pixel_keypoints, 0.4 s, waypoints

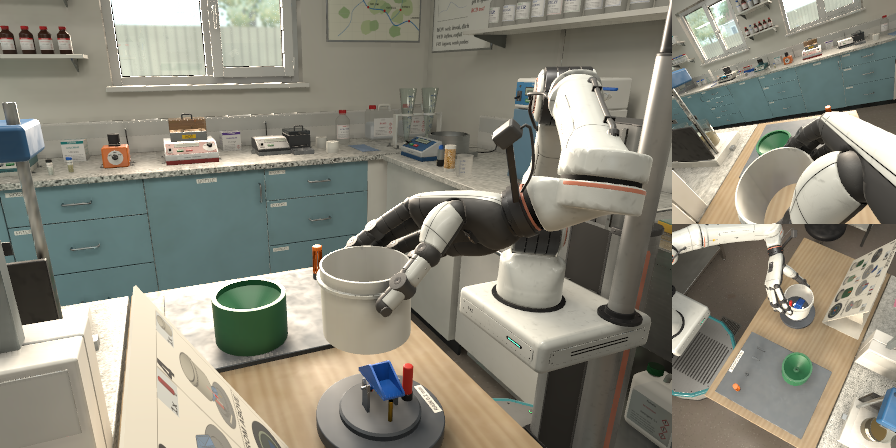R 44 68 621, -75 66 0, -27 -30 91, 121, tips 21 -6 177, 29 140 179, 5 135 178, -17 133 173, -40 146 146. Camera 469, -1 -95 -32

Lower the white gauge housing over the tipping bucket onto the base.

R617518467572649467530584450t501523503i500486502m501492500r500500500l500500500
